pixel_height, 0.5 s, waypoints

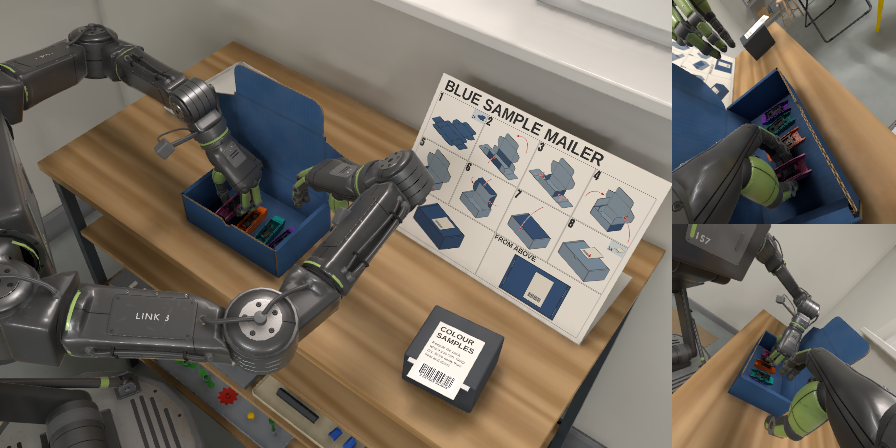R -31 845 808, -20 97 16, -72 -26 65, 60, tips 15 9 124, 24 84 125, 6 84 125, -10 40 66, -22 39 60. L -196 971 951, -12 99 8, -84 -14 52, 21, tips 14 -25 125, 24 -60 125, 6 -62 125, -10 -43 56, -22 -41 51. Base. Camera 999, 0 73 68, 100 0 0

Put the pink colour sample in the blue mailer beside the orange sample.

R318212155500500500499t500500500i500500500m500500500r500500499l500500500 L232205022499500500485t501481495i499508497m500505498r500501500l500500500 B500500500
